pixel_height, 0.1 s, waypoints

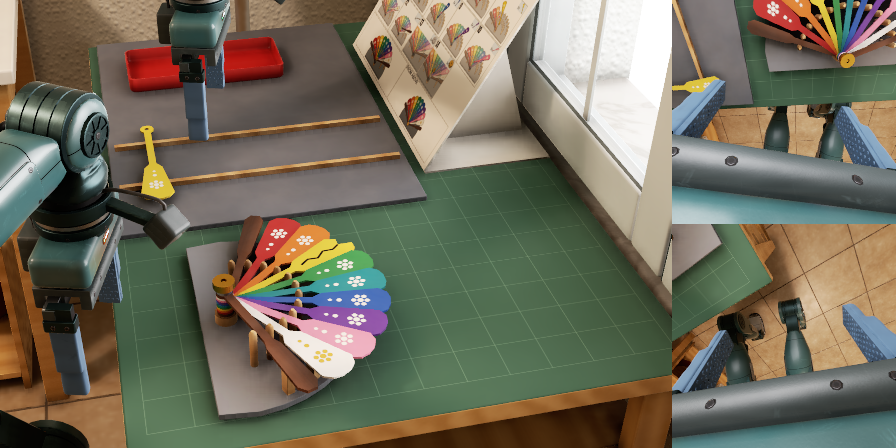R -210 611 697, 0 100 0, -6 0 -100, 110. L -143 572 1047, 0 100 0, -6 0 -100, 110. Base. Camera 808, 0 58 82, 100 0 0

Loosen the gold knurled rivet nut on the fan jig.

R092332196 L206101235500500500500 B499509477
